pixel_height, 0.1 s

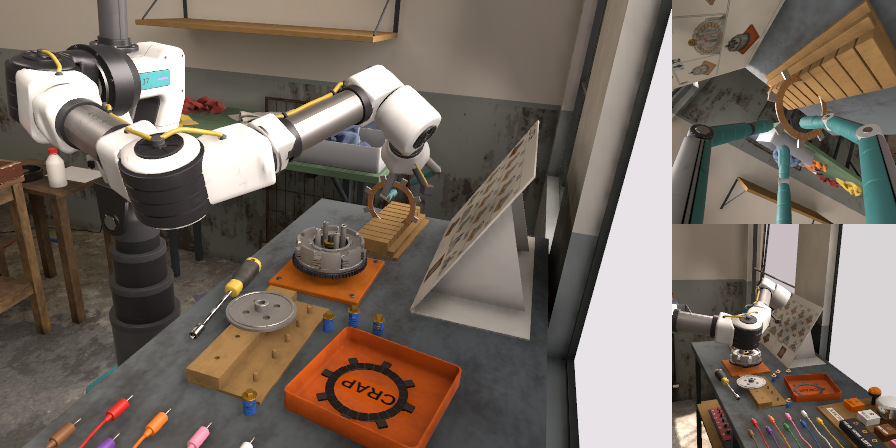R 152 342 1029, 11 59 80, -99 2 12, 36, tips 0 -22 199, 25 15 199, -20 12 199. Base. Camera 482, 2 40 92, 100 -4 0

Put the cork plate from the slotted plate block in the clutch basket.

R401183127500498500499t500499499i500500500m500500500 B500500500
